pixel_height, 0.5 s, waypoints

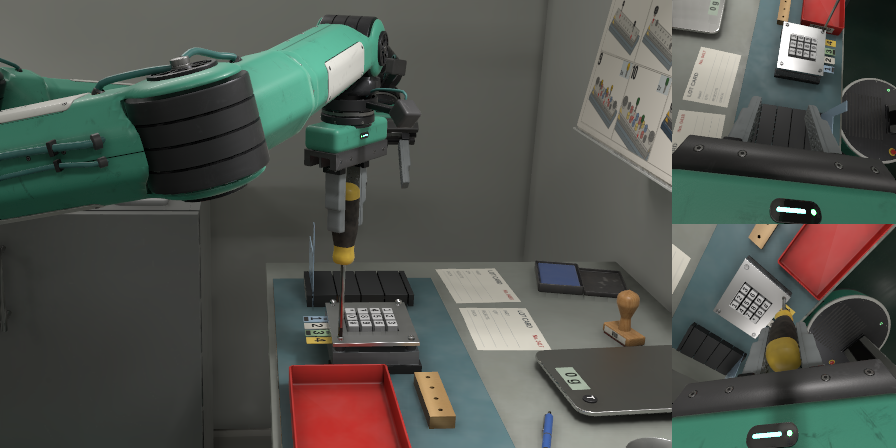R 21 343 1075, 1 100 -2, -57 -1 -82, 29. L 83 363 1341, 6 71 -70, -100 0 -8, 52. Base. Camera 559, 1 31 95, 100 -3 0

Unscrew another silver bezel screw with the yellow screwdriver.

R345212224501438500490 L383178196501499500500 B500500500
